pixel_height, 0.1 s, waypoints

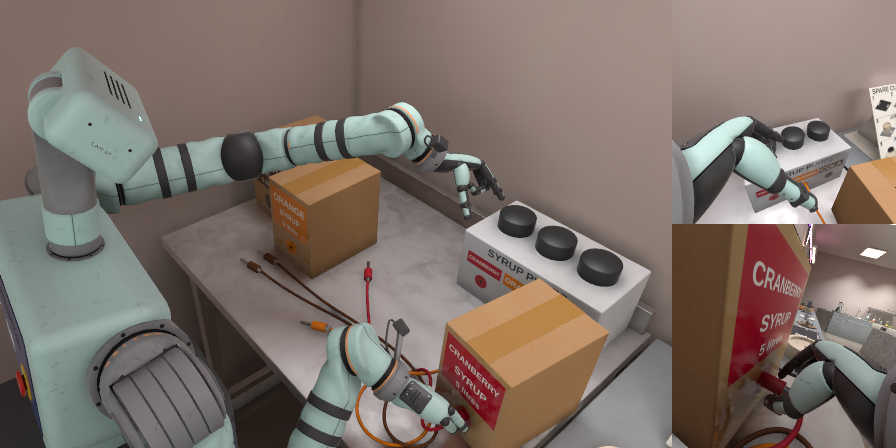R 185 776 520, 55 82 14, 55 -23 -80, 16, tips 12 19 104, 13 58 105, 5 37 54. L 256 546 794, 43 74 -53, -77 -1 -64, 54, tips 13 6 105, 13 -84 105, 5 -37 62. Base. Camera 828, 0 60 80, 100 0 0

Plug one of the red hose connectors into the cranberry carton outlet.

R452421053500500500505t500497500i500504500m500500505 L484203282501500499501t500500500i500500499m500500500 B500500500
